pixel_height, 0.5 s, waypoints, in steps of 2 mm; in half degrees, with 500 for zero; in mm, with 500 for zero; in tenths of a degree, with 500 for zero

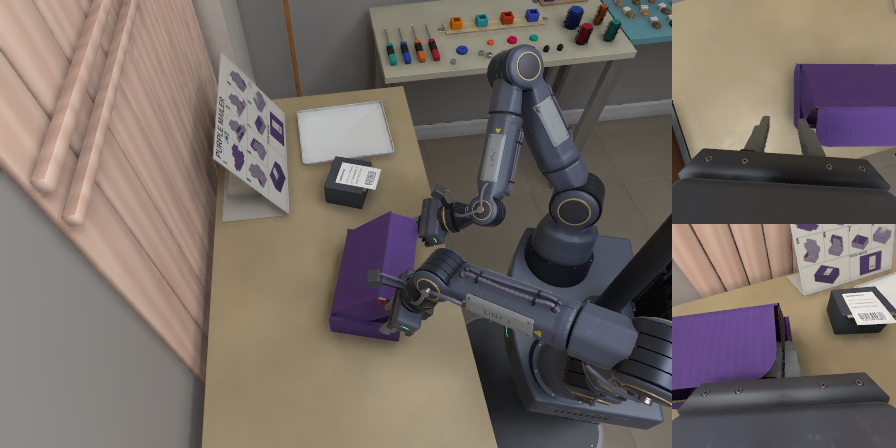R 97 999 676, -85 49 17, 21 3 98, 2. L 57 919 404, -34 94 8, 27 1 96, 40. Base. Camera 1928, -4 82 57, 100 5 0

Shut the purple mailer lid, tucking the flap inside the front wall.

R396227464499500499498 L381294515488560483562 B500500500
